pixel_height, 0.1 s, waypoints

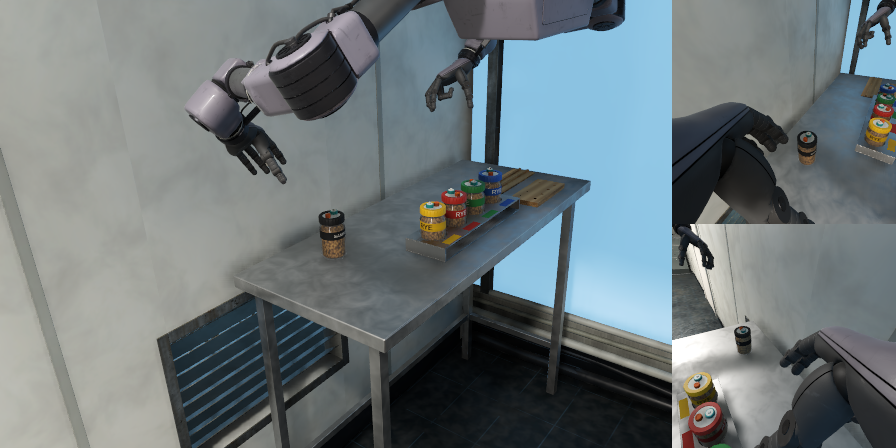R 299 366 1648, -1 87 -50, -100 0 3, 88, tips 15 -5 124, 25 98 126, 5 99 125, -11 40 66, -27 38 59. L -141 365 1154, 49 86 10, 16 2 -99, 86, tips 15 4 124, 25 -97 126, 5 -97 125, -15 -97 122, -38 -94 107. Base. Camera 687, -3 39 92, 100 7 0

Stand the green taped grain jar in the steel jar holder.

done
